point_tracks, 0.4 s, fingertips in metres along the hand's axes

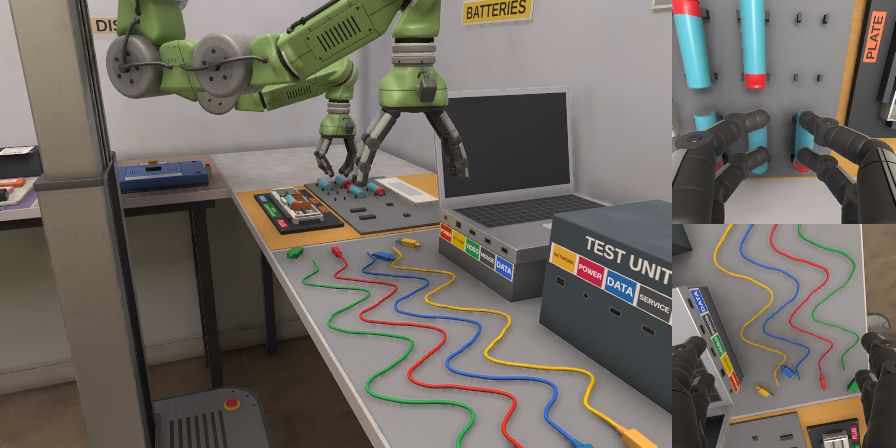R 107 -75 735, 1 95 33, -99 5 -11, 126, tips 18 -74 147, 18 74 147, -18 74 147, -18 -74 147. L 1 -143 1345, -4 95 30, -94 7 -32, 25, tips 18 20 147, 18 -21 147, -18 -20 147, -18 20 146. Base. Camera 356, -1 -95 -33
0: (411.5, 86.7, 0.696)
1: (457.2, 169.8, 0.743)
2: (359.2, 173.9, 0.728)
3 thumb: (0.018, -0.074, 0.147)
4 index: (0.018, 0.074, 0.147)
5 middle: (-0.018, 0.074, 0.147)
6 ring: (-0.018, -0.074, 0.147)
10: (337.1, 123.9, 1.308)
11: (327.5, 169.8, 1.338)
12: (343.3, 169.2, 1.352)
13 thumb: (0.018, 0.020, 0.147)
14 index: (0.018, -0.021, 0.147)
15 middle: (-0.018, -0.020, 0.147)
16 ring: (-0.018, 0.020, 0.146)
base: (0.000, 0.000, 0.000)

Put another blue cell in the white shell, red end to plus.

0: (411.7, 86.8, 0.697)
1: (457.2, 169.8, 0.744)
2: (359.3, 173.9, 0.728)
10: (341.8, 125.6, 1.337)
11: (334.3, 170.7, 1.369)
12: (349.6, 169.3, 1.383)
13 thumb: (0.018, 0.020, 0.146)
15 middle: (-0.018, -0.020, 0.146)
